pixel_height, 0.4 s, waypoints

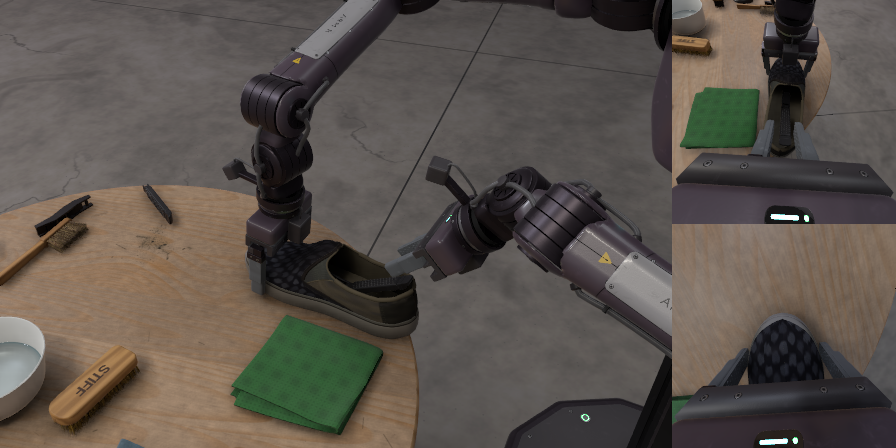R -104 700 791, -10 99 6, 48 0 88, 100. L 78 597 682, -62 70 36, 51 0 86, 28. Camera 721, -1 62 79, 100 2 0

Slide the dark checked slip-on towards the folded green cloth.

R276262023500500499494 L400262116500500500500
